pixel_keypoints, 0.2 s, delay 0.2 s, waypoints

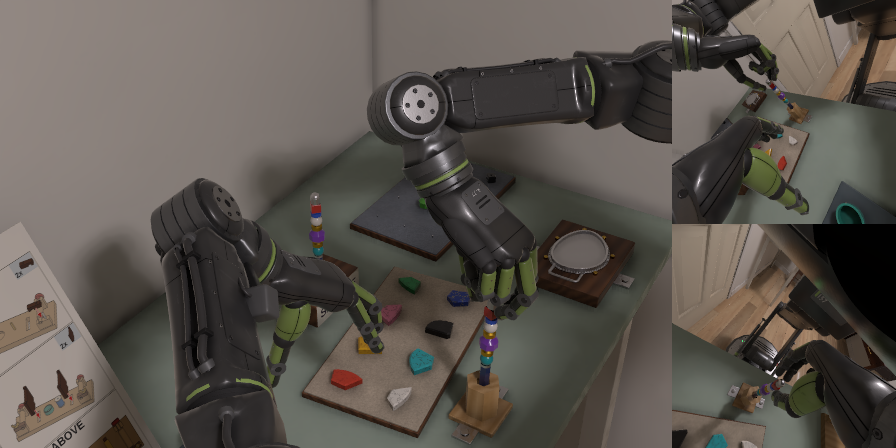R 164 77 955, 2 82 57, 77 35 -54, 20, tips 15 29 124, 24 64 125, 6 64 125, -10 40 66, -22 39 59. L -13 139 939, 5 82 56, -90 28 -33, 96, tips 15 12 123, 21 -106 124, 4 -106 125, -13 -107 122, -28 -104 102. Base. Camera 789, -3 -82 -57

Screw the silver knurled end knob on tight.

R663467501643600498664615505t500507500i500492500m500493500r500500499l500500499 L481560501436726500536670501 B500500500
